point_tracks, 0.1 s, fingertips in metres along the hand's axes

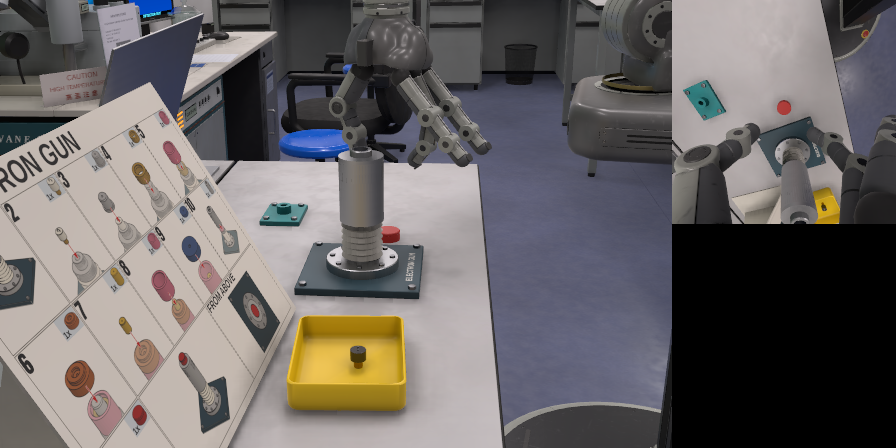R 69 -103 1132, 3 94 35, 85 16 -50, 63, tips 0 -45 176, 30 123 158, 0 42 178, -30 123 159. Camera 427, -2 -94 -34
0: (385.8, 57.7, 1.090)
1: (359.8, 143.5, 1.153)
2: (414.0, 150.7, 1.110)
3 thumb: (0.000, -0.045, 0.176)
4 index: (0.030, 0.123, 0.158)
5 middle: (0.000, 0.042, 0.178)
6 ring: (-0.030, 0.123, 0.159)

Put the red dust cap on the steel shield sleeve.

0: (386.3, 85.2, 1.102)
1: (359.5, 168.8, 1.164)
2: (414.9, 176.5, 1.124)
4 index: (0.030, 0.125, 0.157)
6 ring: (-0.030, 0.125, 0.156)
